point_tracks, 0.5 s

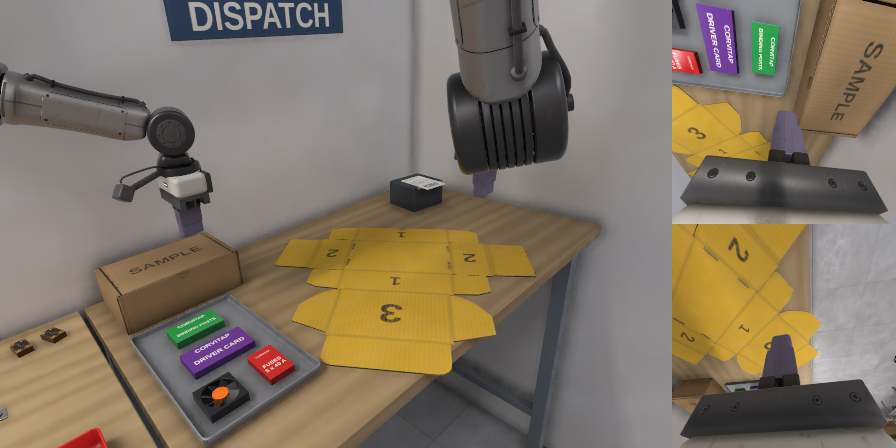R 267 -66 757, 6 92 39, 69 24 -68, 0. L -263 5 758, 6 92 39, -64 -27 72, 0. Base. Camera 1321, -6 -92 -39
0: (488.0, 119.0, 0.710)
1: (477.6, 185.4, 0.764)
2: (487.9, 187.4, 0.750)
10: (176.4, 161.0, 0.711)
11: (187.9, 224.2, 0.766)
12: (192.2, 227.2, 0.751)
base: (0.000, 0.000, 0.000)

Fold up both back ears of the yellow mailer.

0: (488.2, 118.2, 0.711)
1: (477.8, 184.5, 0.765)
2: (488.3, 186.6, 0.751)
10: (177.3, 160.6, 0.713)
11: (188.8, 223.7, 0.767)
12: (193.2, 226.7, 0.752)
base: (0.094, -0.003, 0.163)
